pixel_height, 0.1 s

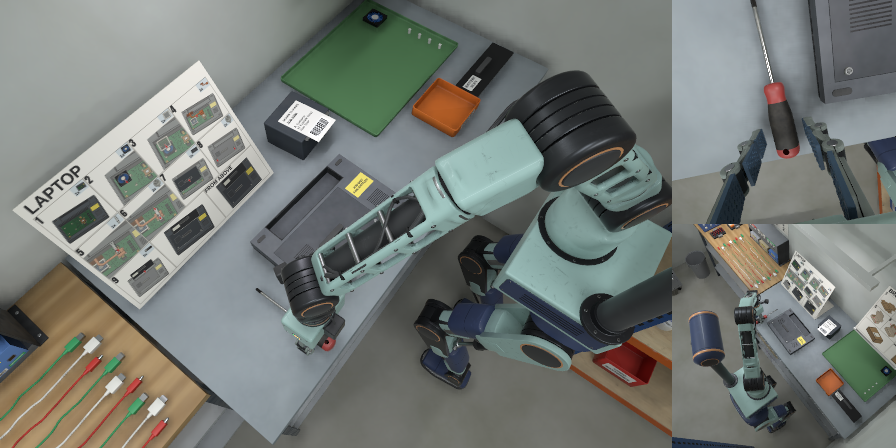R -33 842 188, 0 100 0, 57 0 82, 52. Base. Camera 884, 0 89 45, 100 0 0

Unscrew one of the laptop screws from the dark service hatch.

R316325090500480500500 B500500500
